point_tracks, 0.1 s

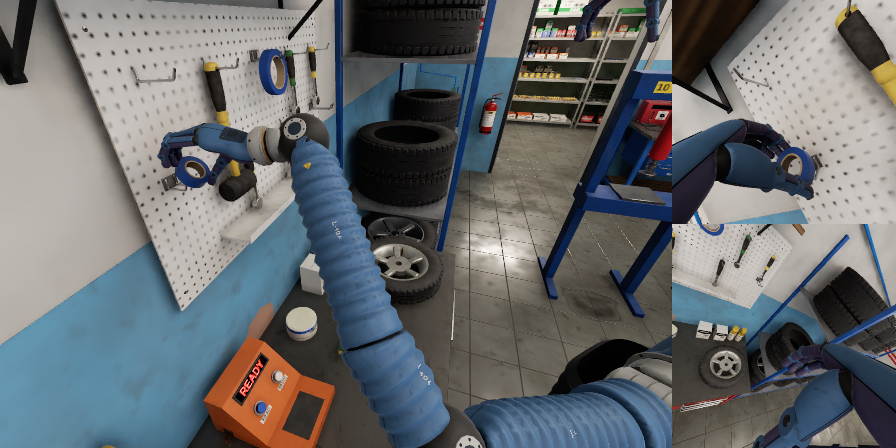R 596 -403 667, 2 84 54, -43 -48 76, 116, tips 15 -27 139, 23 111 142, 6 111 142, -11 111 137. L -264 -101 610, -65 45 61, 75 49 44, 56, tips 20 -16 148, 23 -88 143, 6 -87 143, -11 -97 138. Camera 1023, -1 -84 -54
0: (643.1, -38.0, 0.602)
1: (652.3, 35.4, 0.615)
2: (581.1, 33.9, 0.719)
3: (0.015, -0.027, 0.139)
4: (0.023, 0.111, 0.142)
5: (0.006, 0.111, 0.142)
6: (-0.011, 0.111, 0.137)
10: (226.9, 132.5, 0.537)
11: (217.8, 181.9, 0.627)
12: (181.0, 159.8, 0.594)
13: (0.020, -0.016, 0.148)
14: (0.023, -0.088, 0.143)
15: (0.006, -0.087, 0.143)
16: (-0.011, -0.097, 0.138)

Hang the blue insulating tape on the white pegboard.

0: (643.1, -38.0, 0.601)
1: (652.2, 35.4, 0.614)
2: (581.0, 33.9, 0.718)
10: (227.5, 133.6, 0.537)
11: (215.1, 180.7, 0.624)
12: (185.8, 163.0, 0.597)
13: (0.020, -0.030, 0.148)
14: (0.023, -0.080, 0.142)
15: (0.007, -0.079, 0.142)
